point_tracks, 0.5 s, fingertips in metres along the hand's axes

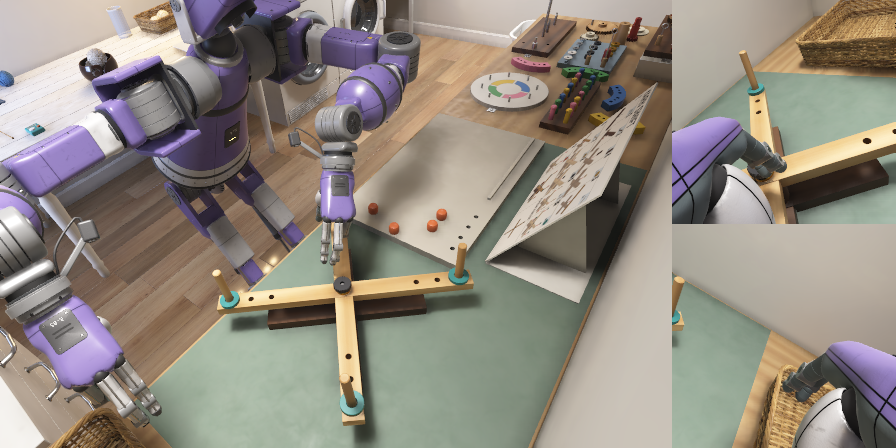R -270 203 545, 10 71 70, 68 47 -57, 96, tips 15 -12 123, 24 106 124, 6 106 125, -10 40 66. L -24 26 835, -18 72 67, -19 -69 70, 96, tips 15 12 123, 23 -101 126, 6 -106 125, -10 -40 66. Base. Camera 736, -10 -71 -70
0: (78.6, 330.2, 0.461)
1: (110.9, 350.7, 0.578)
2: (146.0, 411.5, 0.511)
3 thumb: (0.015, -0.012, 0.123)
4 index: (0.024, 0.106, 0.124)
5 middle: (0.006, 0.106, 0.125)
6 ring: (-0.010, 0.040, 0.066)
10: (333.5, 189.3, 0.755)
11: (318.3, 216.4, 0.876)
12: (328.0, 257.9, 0.795)
13 thumb: (0.015, 0.012, 0.123)
14 index: (0.023, -0.101, 0.126)
15 middle: (0.006, -0.106, 0.125)
16 ring: (-0.010, -0.040, 0.066)
base: (0.000, 0.000, 0.000)

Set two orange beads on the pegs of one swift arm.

0: (158.0, 288.9, 0.523)
1: (175.8, 322.0, 0.630)
2: (207.1, 356.8, 0.583)
3 thumb: (0.015, 0.011, 0.125)
4 index: (0.024, 0.087, 0.126)
5 middle: (0.006, 0.087, 0.125)
6 ring: (-0.010, 0.040, 0.065)
10: (370.9, 176.7, 0.791)
11: (356.0, 209.6, 0.902)
12: (368.1, 237.5, 0.843)
13 thumb: (0.015, -0.010, 0.124)
14 index: (0.024, -0.087, 0.125)
15 middle: (0.006, -0.087, 0.125)
16 ring: (-0.010, -0.041, 0.065)
